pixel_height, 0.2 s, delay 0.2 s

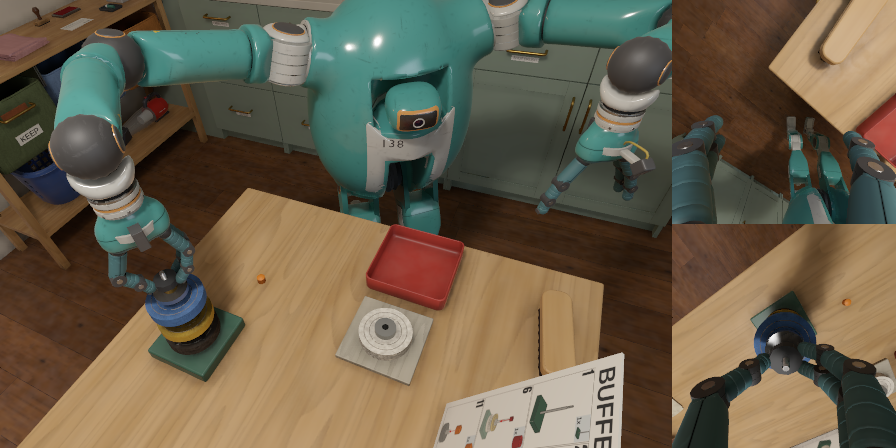R -297 507 414, 1 100 0, 82 0 58, 27, tips 0 -22 145, 12 23 146, -12 21 146. L 380 539 569, 0 100 -1, -98 0 -21, 126, tips 0 75 145, 12 -74 147, -12 -74 147. Base. Camera 690, -6 71 71, 100 8 0

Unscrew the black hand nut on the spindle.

R162277184500394500485t500507498i500493498m500495499 L583197150500500500500 B500500500
